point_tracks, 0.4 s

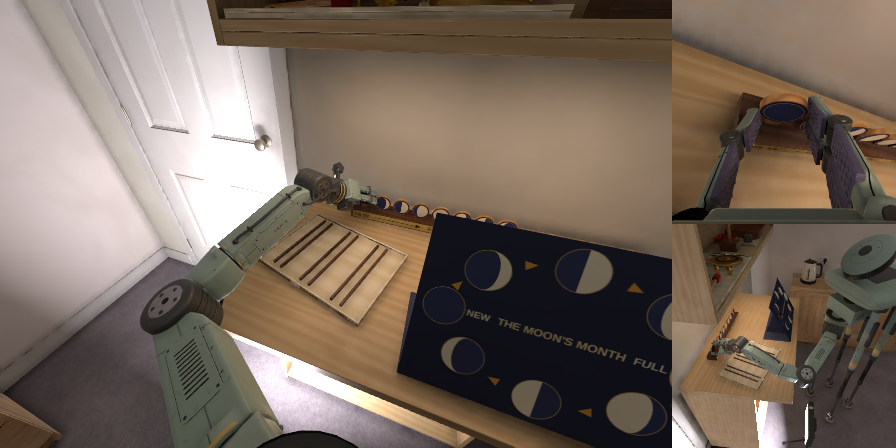R 87 -79 807, 57 5 82, 81 -19 -56, 48. Base. Camera 511, 0 -78 -63
0: (341.6, 192.1, 0.709)
1: (353.6, 200.5, 0.826)
2: (372.4, 195.1, 0.788)
base: (0.000, 0.000, 0.000)

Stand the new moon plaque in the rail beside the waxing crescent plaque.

0: (341.6, 193.6, 0.712)
1: (351.5, 202.3, 0.833)
2: (374.5, 195.8, 0.787)
